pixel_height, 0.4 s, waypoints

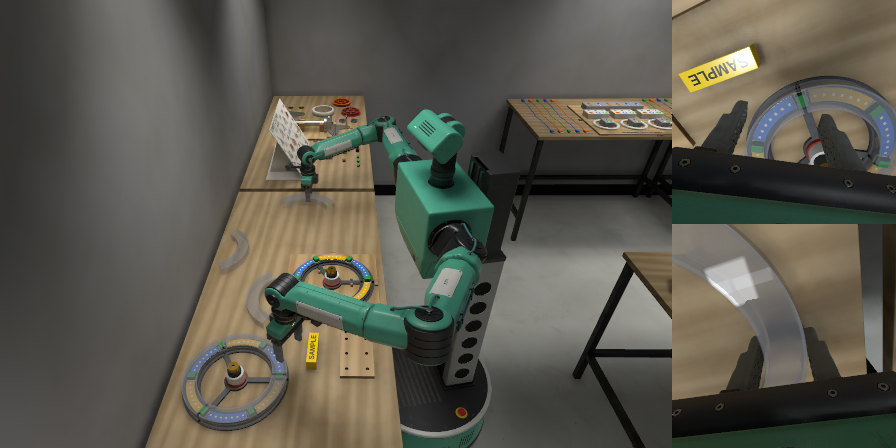R -132 1078 1738, 0 100 0, 11 0 99, 41. L -136 976 797, 0 100 0, -53 0 -85, 73. Base. Camera 1104, 0 58 82, 100 1 0

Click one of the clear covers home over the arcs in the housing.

R309188076500501500490 L288346128 B500500500
